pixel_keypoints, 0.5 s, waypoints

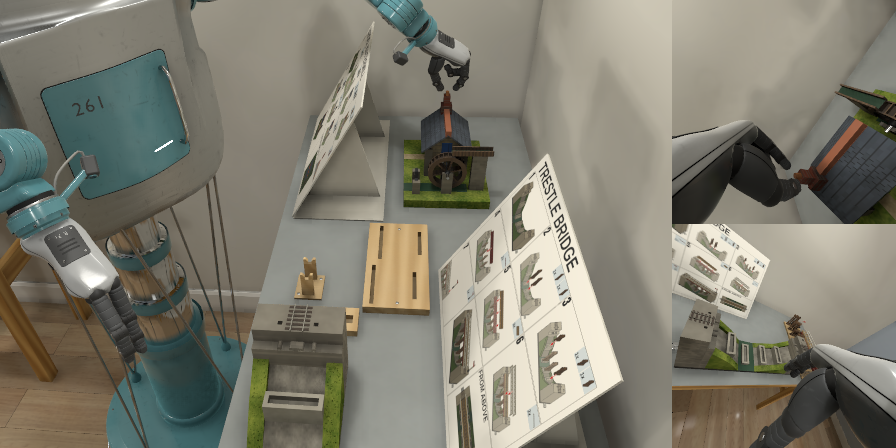R -274 118 712, 4 77 63, 69 44 -58, 96, tips 15 -12 123, 21 106 124, 4 106 125. L 245 -300 1263, 9 53 84, -99 1 10, 8, tips 15 -30 124, 15 -63 126, 7 -43 74. Base. Camera 768, -4 -77 -63

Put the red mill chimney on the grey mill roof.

R245533500 L610180413600255420611254420t500500500i500500500m500500500
